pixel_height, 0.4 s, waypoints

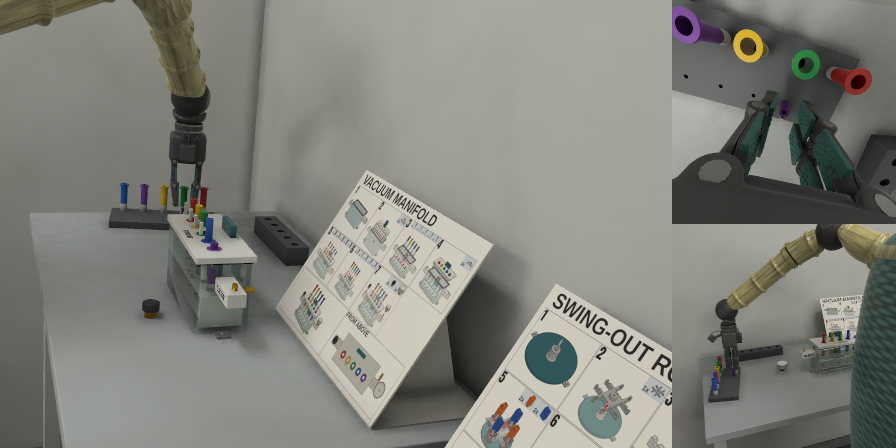R -298 502 1822, -1 100 -1, 98 1 19, 26. Camera 576, 3 28 96, 99 -10 0

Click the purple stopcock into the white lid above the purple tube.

R183209042501500500500
